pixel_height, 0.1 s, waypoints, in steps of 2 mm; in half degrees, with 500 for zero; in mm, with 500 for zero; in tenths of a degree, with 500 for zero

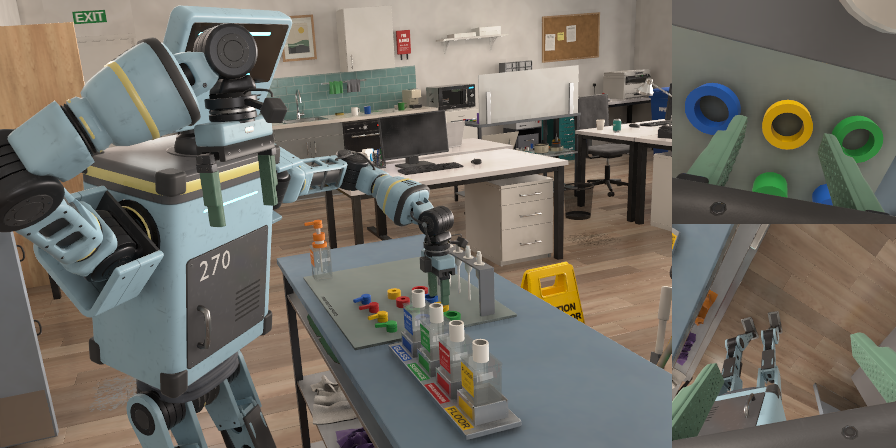R -143 180 826, 0 100 0, -49 0 -87, 110. L 224 620 1523, 0 100 0, 28 0 -96, 62. Base. Camera 1515, -2 25 97, 100 9 0

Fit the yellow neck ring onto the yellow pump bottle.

R244206667500500500500 L438296446500500500500 B500500500
